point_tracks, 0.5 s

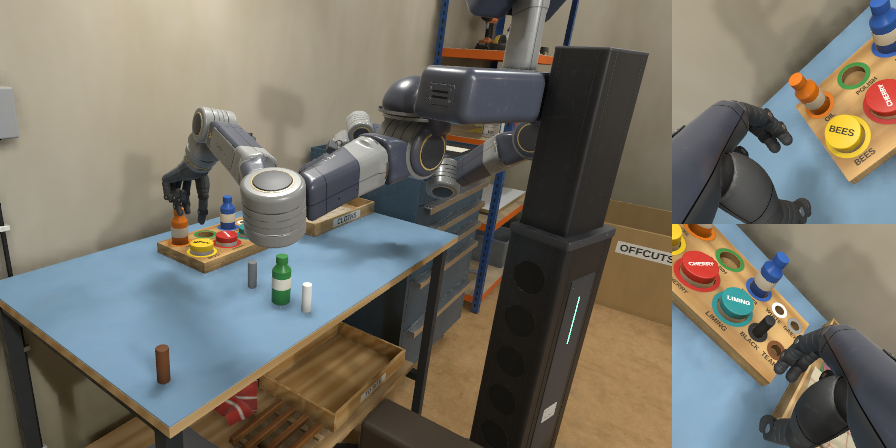R -66 -62 1285, -7 94 33, -91 -20 36, 42, tips 15 18 125, 24 75 125, 6 75 125, -10 40 66, -21 39 60. L -316 -23 1047, -7 94 33, 73 28 -62, 56, tips 15 -11 124, 24 -82 125, 7 -82 125, -10 -40 66, -21 -39 60. Base. Camera 501, 7 -94 -33
0: (313.1, 155.8, 1.245)
1: (321.1, 201.9, 1.273)
2: (300.4, 197.7, 1.296)
3: (0.015, 0.018, 0.125)
4: (0.024, 0.075, 0.125)
5: (0.006, 0.075, 0.125)
6: (-0.010, 0.040, 0.066)
7: (-0.021, 0.039, 0.060)
10: (189.6, 158.5, 1.007)
11: (200.7, 217.1, 1.023)
12: (182.0, 207.9, 1.070)
13: (0.015, -0.011, 0.124)
14: (0.024, -0.082, 0.125)
15: (0.007, -0.082, 0.125)
16: (-0.010, -0.040, 0.066)
17: (-0.021, -0.039, 0.060)
base: (0.000, 0.000, 0.000)

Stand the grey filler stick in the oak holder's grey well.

0: (313.0, 155.7, 1.245)
1: (321.0, 201.8, 1.274)
2: (300.3, 197.7, 1.296)
7: (-0.021, 0.039, 0.059)
10: (189.8, 158.4, 1.007)
11: (200.9, 217.0, 1.023)
12: (182.1, 207.8, 1.071)
13: (0.015, -0.012, 0.124)
16: (-0.010, -0.040, 0.065)
base: (0.000, -0.001, 0.057)
